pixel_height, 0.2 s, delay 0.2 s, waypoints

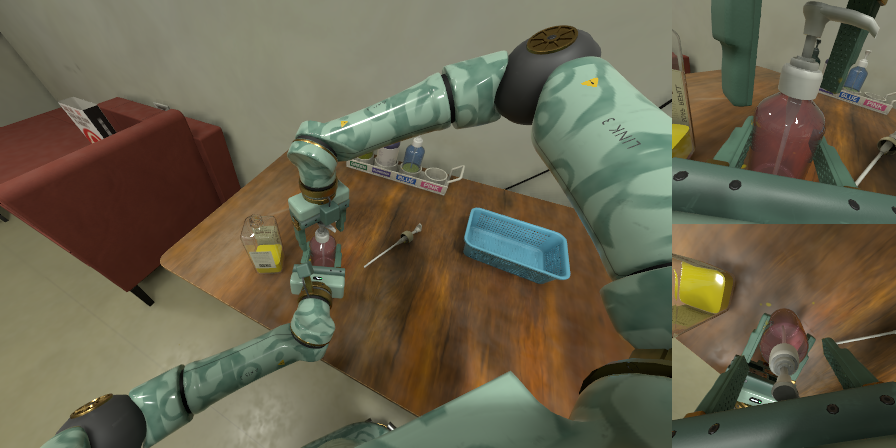R -31 420 346, 0 100 -1, 82 0 58, 86. L -30 483 354, 8 13 99, 100 3 -8, 61. Base. Head -20 48. Camera 555, 0 74 67, 100 0 0

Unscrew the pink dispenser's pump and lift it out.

R321234135500501500500 L323248071500500499496 B500500500 E501500
